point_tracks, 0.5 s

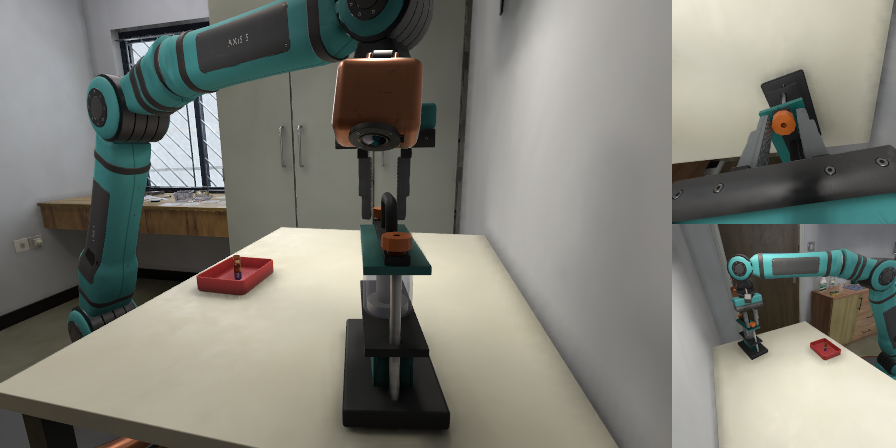R 59 -18 425, 2 98 22, 99 2 -17, 30. Camera 1090, -2 -98 -22
0: (384.1, 105.6, 0.399)
1: (362.3, 207.8, 0.429)
2: (403.7, 208.3, 0.421)

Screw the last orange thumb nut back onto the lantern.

0: (382.1, 75.4, 0.394)
1: (360.2, 180.9, 0.424)
2: (402.0, 180.8, 0.416)
